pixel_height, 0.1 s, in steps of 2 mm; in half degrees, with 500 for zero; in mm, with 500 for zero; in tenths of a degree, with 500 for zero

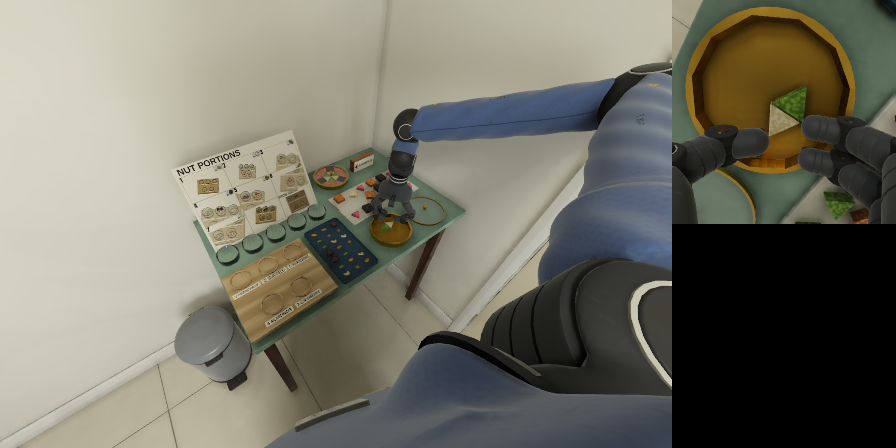R 197 705 667, 0 100 -1, -92 0 40, 25, tips 0 -24 159, 15 23 160, -15 23 160. Base. Camera 1541, 0 74 67, 100 0 0

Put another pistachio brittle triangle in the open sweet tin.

R386210420500483500501t500500500i500501500m500501500 B500500500
